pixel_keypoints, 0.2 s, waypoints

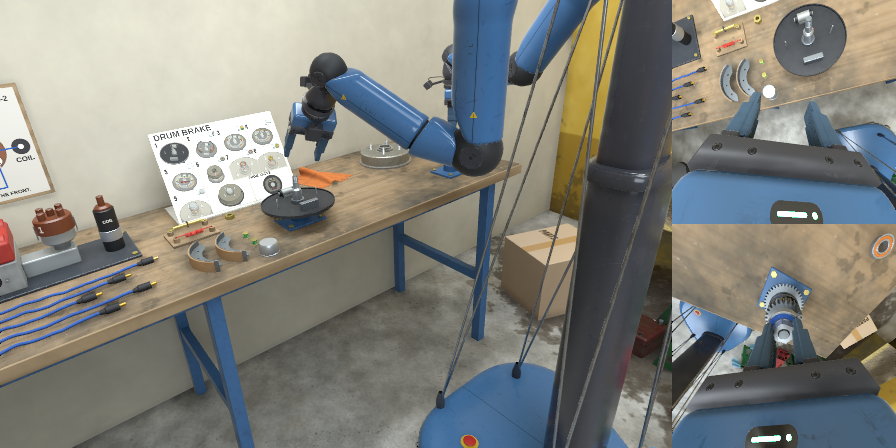R 405 -350 1574, 8 90 43, 30 -43 85, 26. L -78 -170 1058, -29 57 77, 95 9 29, 62. Base. Camera 569, -8 -90 -43

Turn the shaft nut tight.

R615297500613351508616349491 L479333500 B500500500
